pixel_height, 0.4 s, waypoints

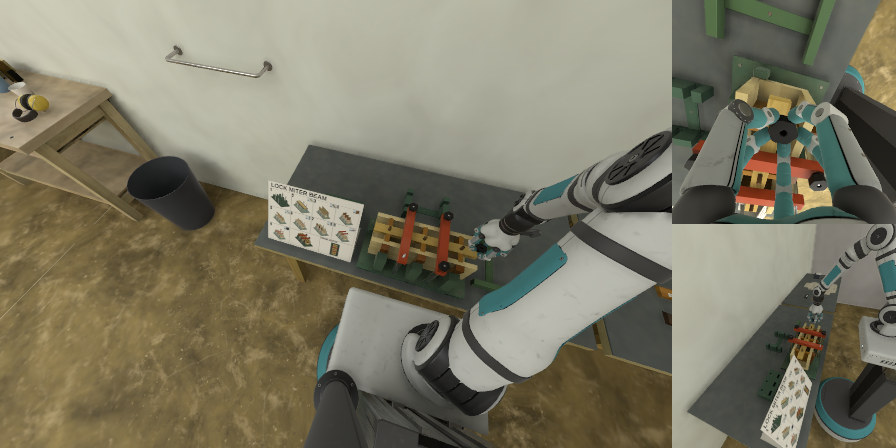R 509 731 327, 1 100 -1, -84 1 -55, 29, tips 0 -23 145, 21 -7 146, 12 18 146, -13 18 146, -22 -7 146. Base. Camera 950, 0 86 50, 100 0 0

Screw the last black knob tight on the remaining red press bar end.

R447245260500467501485t500528481i463514470m478467470r523468469l538510471 B500500500
